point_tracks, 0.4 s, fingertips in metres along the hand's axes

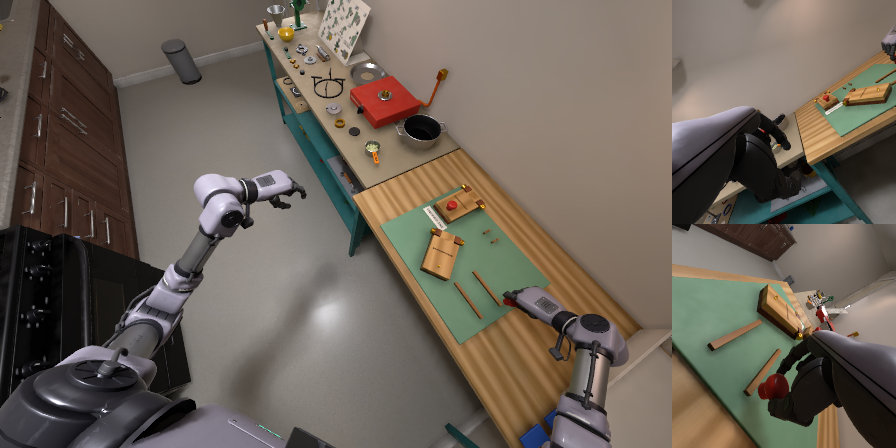R 591 254 745, 20 19 96, -61 -74 27, 18, tips 15 23 124, 22 67 125, 5 45 63, -12 43 56, -28 40 51. L -125 -73 671, 29 24 93, -79 61 9, 24, tips 15 -20 125, 23 -73 125, 5 -44 74, -11 -40 66, -27 -38 59. Base. Camera 1720, 0 -43 -90
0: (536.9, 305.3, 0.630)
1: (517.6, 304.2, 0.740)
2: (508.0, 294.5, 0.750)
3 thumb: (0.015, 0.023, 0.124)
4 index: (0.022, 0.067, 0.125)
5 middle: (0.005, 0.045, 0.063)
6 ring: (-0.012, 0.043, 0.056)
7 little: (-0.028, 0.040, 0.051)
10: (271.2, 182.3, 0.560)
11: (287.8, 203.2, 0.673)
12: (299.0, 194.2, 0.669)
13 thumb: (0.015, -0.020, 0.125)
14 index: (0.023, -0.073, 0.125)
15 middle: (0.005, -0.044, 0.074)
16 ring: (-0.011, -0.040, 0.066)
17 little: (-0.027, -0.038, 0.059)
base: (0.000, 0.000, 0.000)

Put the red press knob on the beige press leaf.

0: (507.6, 288.2, 0.637)
1: (485.7, 284.0, 0.754)
2: (479.1, 281.1, 0.757)
3 thumb: (0.018, 0.038, 0.121)
4 index: (0.021, 0.054, 0.122)
7 little: (-0.028, 0.041, 0.051)
10: (271.2, 182.2, 0.560)
11: (287.7, 203.2, 0.673)
12: (299.1, 194.1, 0.669)
15 middle: (0.005, -0.043, 0.074)
